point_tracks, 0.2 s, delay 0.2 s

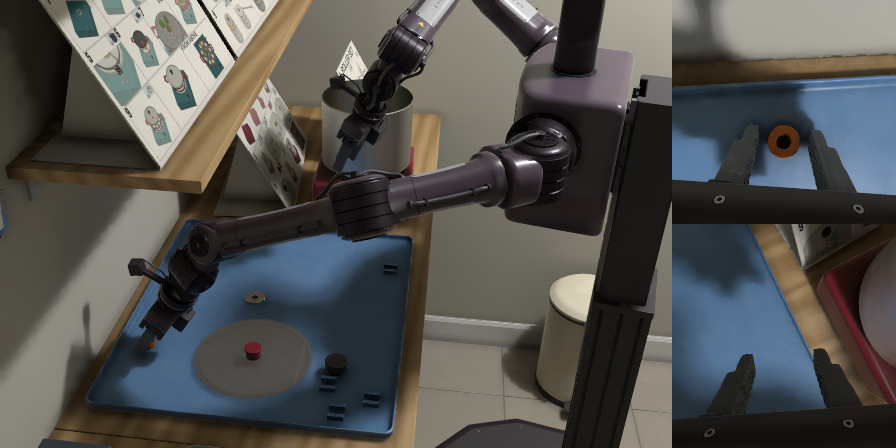R 21 -135 1726, -33 70 64, 48 -45 75, 52. L -351 213 1532, -51 64 57, 28 -50 82, 44. Base. Camera 1008, 1 -85 -52
0: (365.3, 114.2, 1.650)
1: (336.8, 165.5, 1.699)
2: (352.8, 152.1, 1.753)
10: (172.6, 299.0, 1.463)
11: (155.0, 326.7, 1.558)
12: (138.9, 347.6, 1.506)
base: (0.000, 0.000, 0.000)

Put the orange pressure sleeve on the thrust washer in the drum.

0: (365.4, 114.1, 1.650)
1: (336.9, 165.4, 1.699)
2: (352.9, 152.0, 1.753)
10: (172.9, 299.8, 1.463)
11: (150.3, 333.9, 1.541)
12: (144.4, 341.7, 1.522)
